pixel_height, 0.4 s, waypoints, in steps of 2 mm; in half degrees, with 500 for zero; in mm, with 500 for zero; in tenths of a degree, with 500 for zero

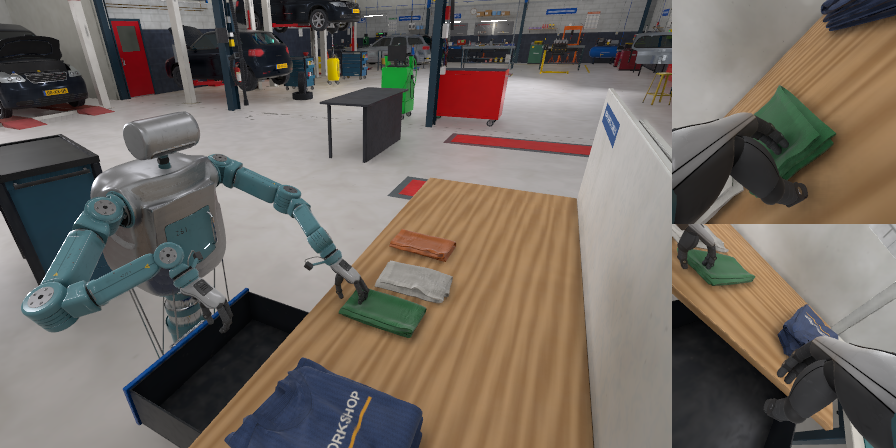R -339 690 786, 0 100 0, 88 0 -47, 36, tips 15 21 125, 21 72 125, 4 73 125. L 29 799 1022, 7 100 -3, -88 8 46, 57, tips 15 -11 124, 21 -84 125, 4 -84 125. Base. Camera 1623, -1 45 89, 100 3 0

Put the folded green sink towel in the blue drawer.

R217322467t500499500 L348297410501500501497t500500500i500504500m500503500 B500500500
